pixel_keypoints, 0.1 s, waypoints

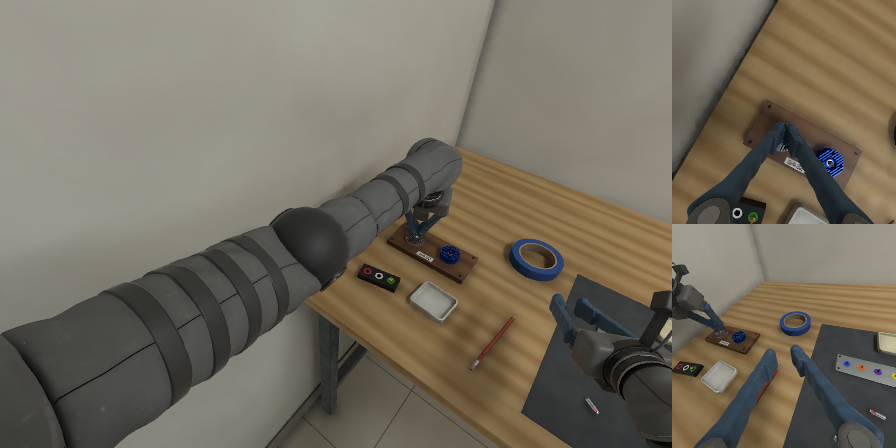R 389 139 587, 16 -25 96, 98 14 -13, 22. L 199 8 854, 10 46 88, 94 24 -24, 0. Camera 639, 1 -73 -68

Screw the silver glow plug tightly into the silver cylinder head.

R773686502718620501745626501 L575460515584507495581503500
